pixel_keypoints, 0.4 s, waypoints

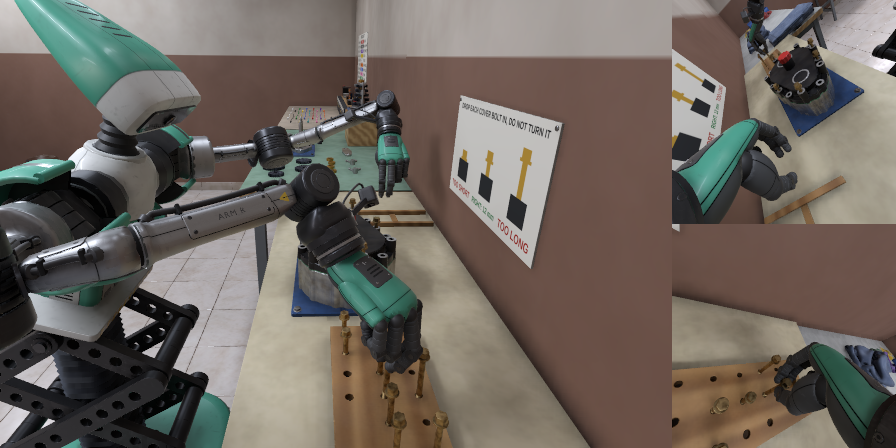R 64 163 504, 3 94 35, 79 20 -59, 2, tips 15 39 123, 23 56 124, 6 56 124, -10 40 65, -21 39 59. L 121 -89 1037, -2 92 40, -3 -40 92, 30, tips 15 -24 124, 24 -69 125, 6 -69 125, -10 -40 66, -21 -39 60. Base. Camera 429, 1 -92 -38

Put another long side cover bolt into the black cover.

R556458455548599457560605462t501506498i500498499m500497499r500500495l501501496 L549377500545441503548452497t500500500i500500500m500500500r500500500l501500500 B500500500
